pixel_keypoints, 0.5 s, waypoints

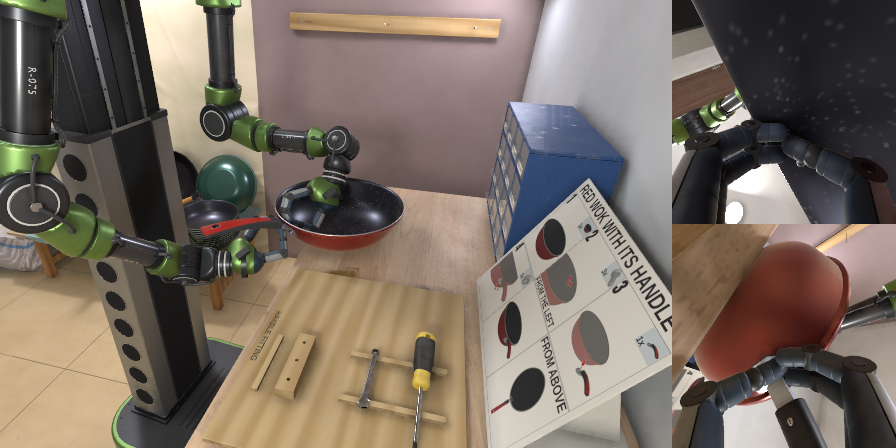R -124 6 1001, 73 -61 30, -67 -72 17, 0, tips 0 -8 130, 12 2 129, -12 8 130. L -116 -3 993, -76 61 -24, 56 79 24, 0, tips 0 7 128, 12 -6 129, -12 -4 130. Base. Camera 1439, 2 -87 -49

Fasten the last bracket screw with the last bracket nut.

R407549501450506500444497500t500509494i500499499m500493497 L486450508451499493447492510t500499499i500501500m500501500 B500500500
